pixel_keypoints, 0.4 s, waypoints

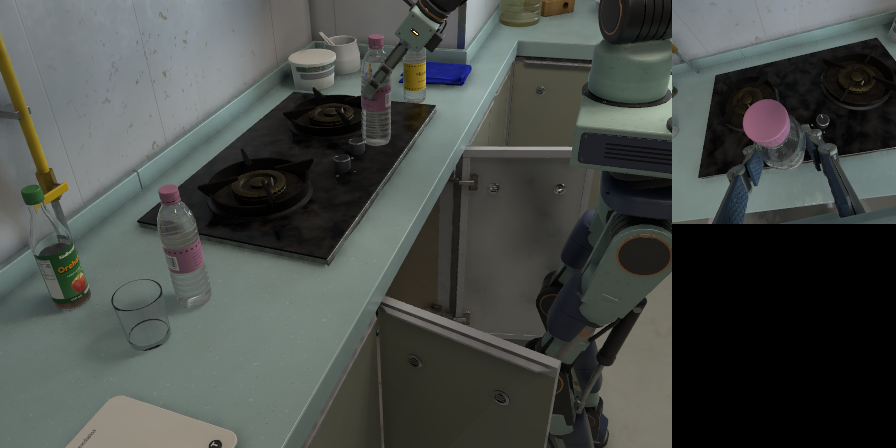R 83 -294 1307, -53 59 62, 32 -53 78, 54. Camera 1512, -7 -84 -54

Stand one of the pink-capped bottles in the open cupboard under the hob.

R597217551560280573579266557
